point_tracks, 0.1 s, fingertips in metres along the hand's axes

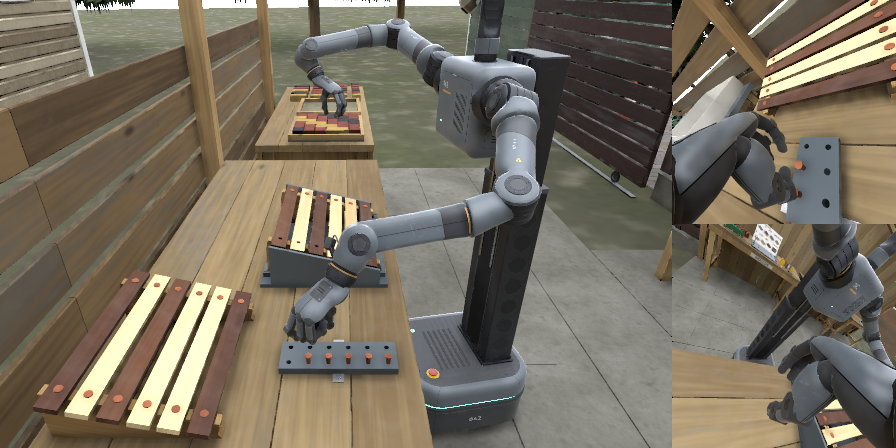R -11 -423 1678, 1 89 46, 87 22 -44, 43, tips 17 17 124, 26 77 125, 6 76 125, -15 77 121. L -48 231 913, 1 88 48, 79 -29 54, 10, tips 17 -28 107, 26 -65 109, 6 -44 75, -13 -40 66. Base. Camera 702, -1 -88 -47
0: (331.7, 77.8, 1.622)
1: (325.0, 110.0, 1.692)
2: (339.4, 111.8, 1.664)
3 thumb: (0.017, 0.017, 0.124)
4 index: (0.026, 0.077, 0.125)
5 middle: (0.006, 0.076, 0.125)
6 ring: (-0.015, 0.077, 0.121)
10: (309.5, 288.3, 0.856)
11: (317.3, 332.6, 0.921)
12: (305.4, 338.8, 0.905)
13 thumb: (0.017, -0.028, 0.107)
14 index: (0.026, -0.065, 0.109)
15 middle: (0.006, -0.044, 0.075)
16 ring: (-0.013, -0.040, 0.066)
base: (0.000, 0.000, 0.000)

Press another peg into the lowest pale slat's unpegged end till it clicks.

0: (331.6, 77.9, 1.622)
1: (325.0, 110.0, 1.692)
2: (339.4, 111.8, 1.664)
6 ring: (-0.015, 0.076, 0.121)
10: (306.7, 300.3, 0.855)
11: (314.7, 343.9, 0.920)
12: (302.7, 350.4, 0.904)
13 thumb: (0.017, -0.027, 0.107)
14 index: (0.026, -0.065, 0.110)
15 middle: (0.006, -0.044, 0.074)
base: (0.000, 0.000, -0.001)
